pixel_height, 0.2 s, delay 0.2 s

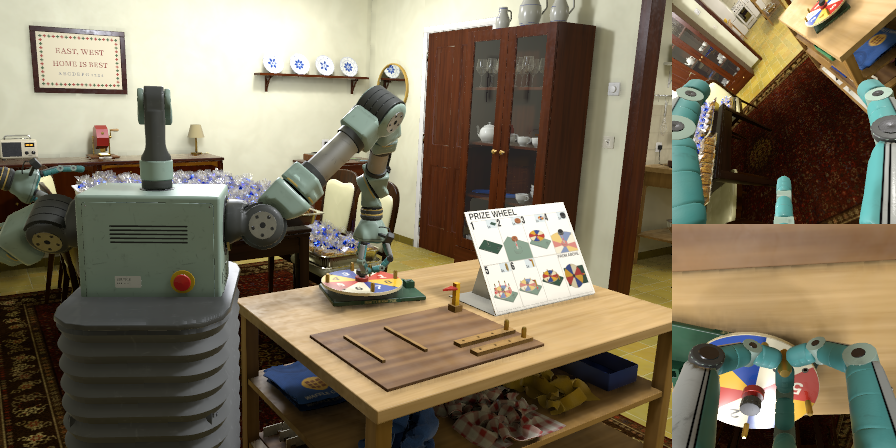R 100 458 1555, 0 100 -1, -100 0 2, 6, tips 0 -11 132, 11 5 132, -9 6 132. L -719 275 1608, 82 35 46, 41 21 -89, 142, tips 0 82 147, 71 -41 147, -71 -41 147. Base. Camera 572, 0 20 98, 100 -2 0

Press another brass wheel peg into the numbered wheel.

R344276086501500501501t500517486i477488477m521485478 L070196297 B500500500
